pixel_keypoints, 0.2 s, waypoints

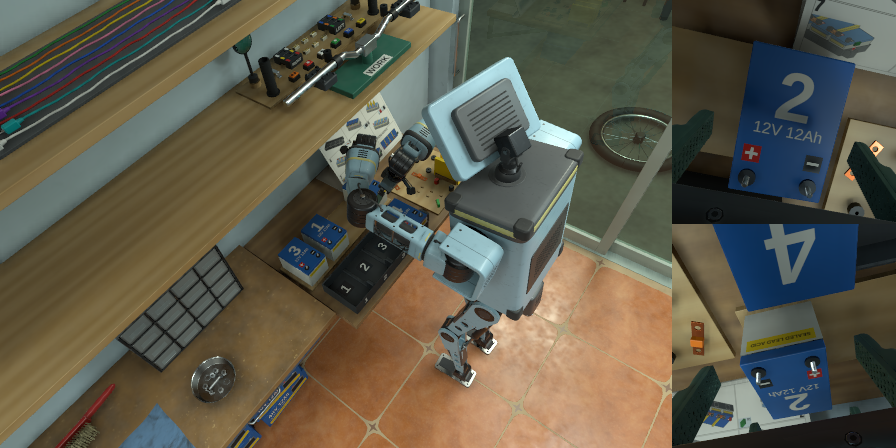R 195 -129 1723, -15 39 91, -62 68 -39, 110. L 102 -180 1782, -2 50 87, 63 -67 40, 110. Base. Camera 1474, -14 -60 -79

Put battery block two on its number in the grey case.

R551418512552425511533457511 L520395511527409511508438510 B500500500
